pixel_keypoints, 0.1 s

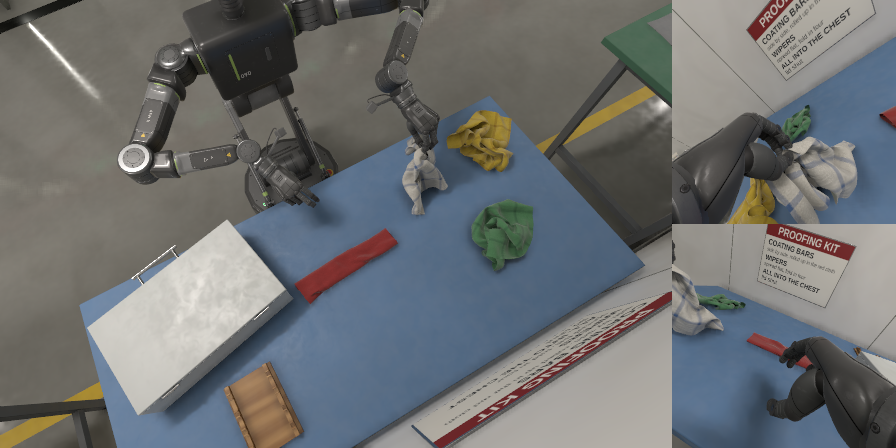R -85 -92 1184, 53 35 78, 52 59 -62, 59, tips 15 10 124, 24 84 126, 6 84 125, -10 40 66, -21 39 60. L 261 -232 1133, 29 59 75, -60 -50 62, 0, tips 18 -45 122, 24 -58 125, 5 -54 123, -10 -43 56, -22 -42 51. Base. Camera 2019, -6 -38 -92

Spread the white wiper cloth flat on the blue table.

R443433499465444494474464500t500503500i500497500m500496500r500500500l501500500 L577322473580373470585377468t500481490i497513495m500508496r500500501l500500500 B500500500
